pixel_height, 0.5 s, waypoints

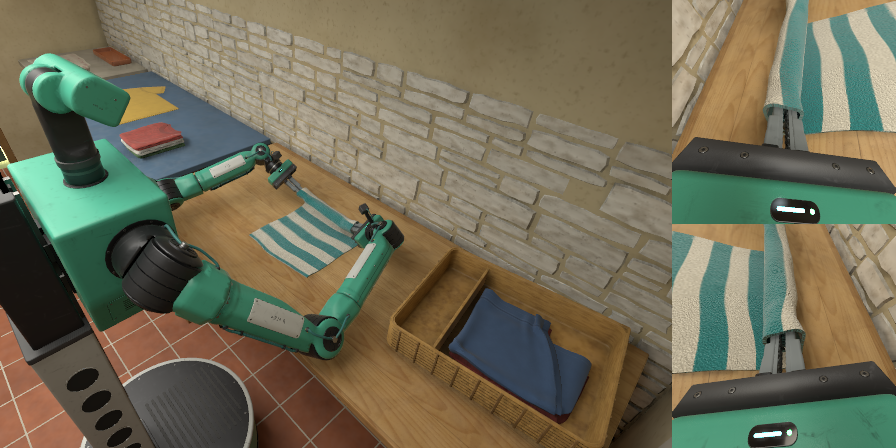R 98 845 1053, -41 50 76, 65 -43 63, 6. L -101 841 1260, 75 50 -43, -65 43 -63, 5. Base. Camera 915, 2 62 79, 100 -4 0

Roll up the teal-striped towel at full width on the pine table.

R355228065500501500501 L301191069501499500495 B500500500
